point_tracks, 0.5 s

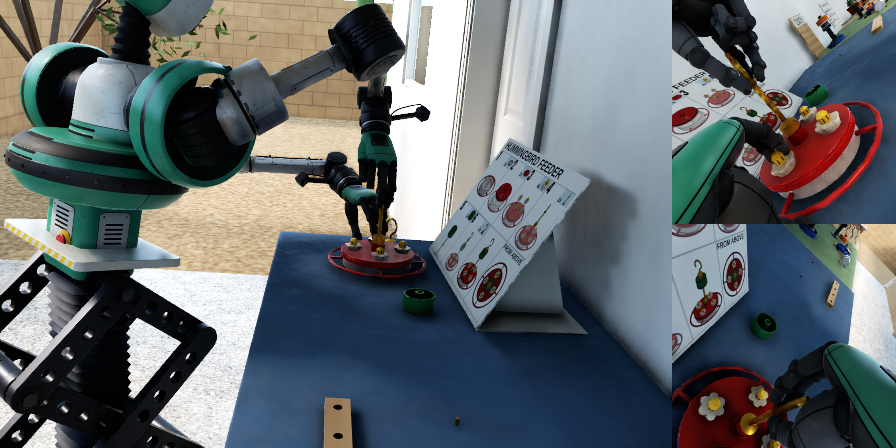R 93 -48 1359, -6 97 25, 9 25 -96, 10, tips 15 34 124, 23 58 125, 7 59 125, -10 43 56, -22 42 51. L 69 32 1461, 20 96 -19, -44 26 86, 64, tips 15 -11 124, 24 -90 125, 6 -90 125, -10 -43 56, -22 -42 50. Base. Camera 463, 7 -96 -27
0: (386.0, 139.5, 1.329)
1: (380.3, 197.7, 1.373)
2: (382.6, 200.9, 1.344)
3: (0.015, 0.034, 0.124)
4: (0.023, 0.058, 0.125)
5: (0.007, 0.059, 0.125)
6: (-0.010, 0.043, 0.056)
7: (-0.022, 0.042, 0.051)
10: (355.9, 184.8, 1.484)
11: (358.0, 242.3, 1.497)
12: (376.7, 233.0, 1.425)
13: (0.015, -0.011, 0.124)
14: (0.024, -0.090, 0.125)
15: (0.006, -0.090, 0.125)
16: (-0.010, -0.043, 0.056)
17: (-0.022, -0.042, 0.050)
base: (0.000, 0.000, 0.000)

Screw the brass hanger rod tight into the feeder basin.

0: (386.8, 140.6, 1.328)
1: (375.5, 198.5, 1.371)
2: (388.4, 202.3, 1.344)
3: (0.014, 0.030, 0.124)
4: (0.024, 0.062, 0.125)
5: (0.007, 0.062, 0.125)
10: (355.9, 187.4, 1.486)
11: (359.1, 244.1, 1.493)
12: (374.5, 236.9, 1.434)
13: (0.015, -0.020, 0.123)
14: (0.022, -0.079, 0.126)
15: (0.007, -0.080, 0.124)
16: (-0.010, -0.042, 0.056)
17: (-0.021, -0.041, 0.051)
